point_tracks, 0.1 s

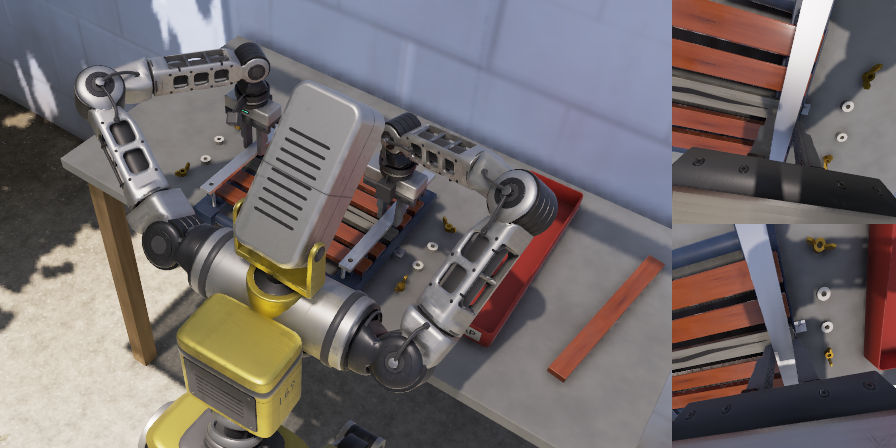R 106 -17 1506, -5 68 73, 83 44 -35, 26. L -171 -166 1628, -4 69 73, -83 -43 36, 26. Base. Camera 1992, 4 -68 -73
0: (395.7, 169.3, 1.418)
1: (379.3, 209.2, 1.514)
2: (399.1, 219.4, 1.498)
10: (251.8, 98.9, 1.540)
11: (245.4, 140.2, 1.636)
12: (262.4, 148.8, 1.619)
base: (0.000, 0.000, 0.000)

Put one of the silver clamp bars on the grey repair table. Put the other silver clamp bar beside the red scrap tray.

0: (414.7, 177.7, 1.403)
1: (402.5, 220.3, 1.495)
2: (411.4, 224.9, 1.487)
10: (248.7, 94.9, 1.547)
11: (247.2, 138.6, 1.638)
12: (254.6, 142.3, 1.631)
